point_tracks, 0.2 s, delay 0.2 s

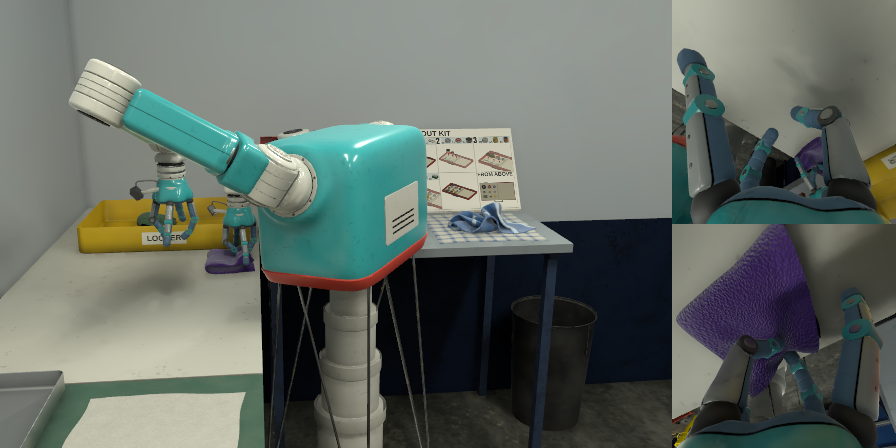R -248 75 1788, 1 97 25, 95 -8 29, 2, tips 0 -8 121, 77 0 121, 0 7 121, -77 0 121. L -350 23 1493, 0 97 26, -100 1 -4, 24, tips 0 19 123, 92 0 112, 0 -19 123, -95 0 109. Base. Camera 573, 0 -97 -26
0: (238.1, 207.1, 1.758)
1: (235.7, 252.3, 1.785)
2: (244.1, 251.5, 1.791)
3: (0.000, -0.008, 0.121)
4: (0.077, 0.000, 0.121)
5: (0.000, 0.007, 0.121)
6: (-0.077, 0.000, 0.121)
10: (170.8, 179.3, 1.462)
11: (164.0, 233.5, 1.493)
12: (184.5, 233.2, 1.494)
13: (0.000, 0.019, 0.123)
14: (0.092, 0.000, 0.112)
15: (0.000, -0.019, 0.123)
16: (-0.095, 0.000, 0.109)
base: (0.000, 0.000, 0.000)

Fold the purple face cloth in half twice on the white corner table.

0: (242.2, 202.0, 1.758)
1: (240.2, 247.2, 1.785)
2: (247.8, 246.5, 1.791)
3: (0.000, 0.017, 0.101)
4: (0.076, 0.000, 0.122)
5: (0.000, -0.028, 0.086)
6: (-0.075, 0.000, 0.122)
10: (170.8, 179.3, 1.462)
11: (164.1, 233.5, 1.493)
12: (184.5, 233.2, 1.494)
14: (0.096, 0.000, 0.108)
16: (-0.097, 0.000, 0.108)
